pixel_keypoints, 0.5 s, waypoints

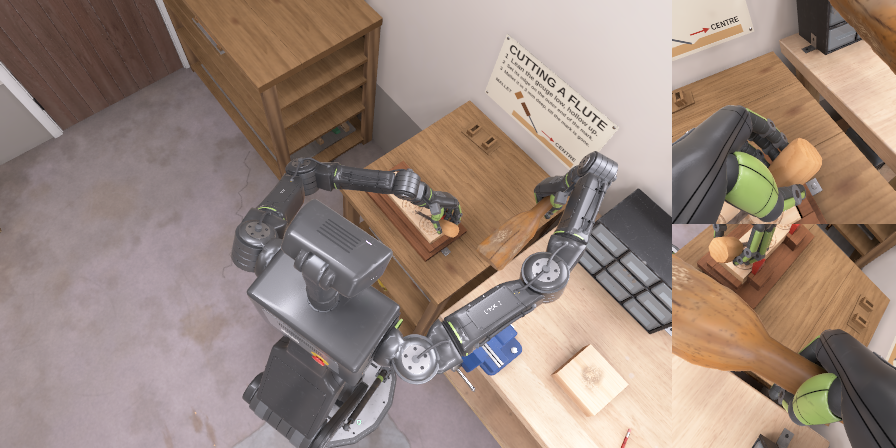R 566 -26 1297, 25 70 67, -58 -45 68, 0, tips 13 50 120, 21 44 122, 3 47 122, -13 47 122, -27 48 108. L 322 6 1412, 20 74 64, -88 42 -21, 32, tips 16 -22 124, 20 -70 126, 4 -68 126, -13 -63 122, -27 -65 109. Base. Camera 2278, -2 -42 -91

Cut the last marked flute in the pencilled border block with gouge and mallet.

R712432498714487496704480500t510531480i497472479m503492495l501499500 L606454500603505501613498499t503462486i499522493m500510496r501504499l500500500 B500500500
